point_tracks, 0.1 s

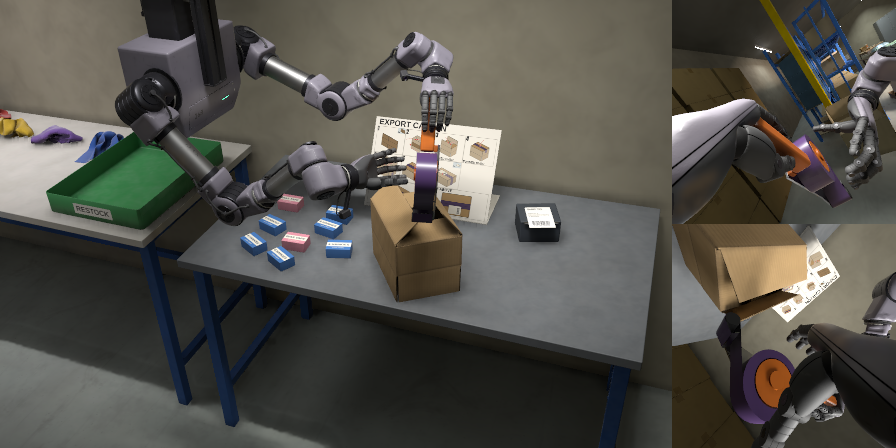R 169 -115 1740, 99 -6 -10, 8 -22 97, 96, tips 15 -28 116, 28 121 114, 5 122 115, -18 121 112, -42 114 94. L 225 -237 1764, -6 100 -1, 8 2 100, 16, tips 15 -36 124, 22 -66 125, 5 -67 125, -12 -60 122, -31 -61 109. Base. Camera 2043, -7 -84 -54
0: (355.4, 178.6, 1.751)
1: (405.1, 179.1, 1.683)
2: (404.5, 171.8, 1.796)
3: (0.015, -0.028, 0.116)
4: (0.028, 0.121, 0.114)
5: (0.005, 0.122, 0.115)
6: (-0.018, 0.121, 0.112)
7: (-0.042, 0.114, 0.094)
10: (429.4, 78.0, 1.766)
11: (426.2, 127.7, 1.782)
12: (426.9, 125.4, 1.746)
13: (0.015, -0.036, 0.124)
14: (0.022, -0.066, 0.125)
15: (0.005, -0.067, 0.125)
16: (-0.012, -0.060, 0.122)
17: (-0.031, -0.061, 0.109)
base: (0.000, 0.000, 0.000)

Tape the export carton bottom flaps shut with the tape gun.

0: (342.8, 179.5, 1.754)
1: (391.9, 179.8, 1.686)
2: (392.0, 172.5, 1.799)
3: (0.015, -0.030, 0.115)
6: (-0.018, 0.122, 0.112)
7: (-0.043, 0.116, 0.092)
10: (429.4, 77.6, 1.766)
11: (426.3, 126.9, 1.774)
12: (426.7, 125.5, 1.753)
13: (0.021, -0.069, 0.107)
14: (0.020, -0.045, 0.117)
15: (0.005, -0.056, 0.121)
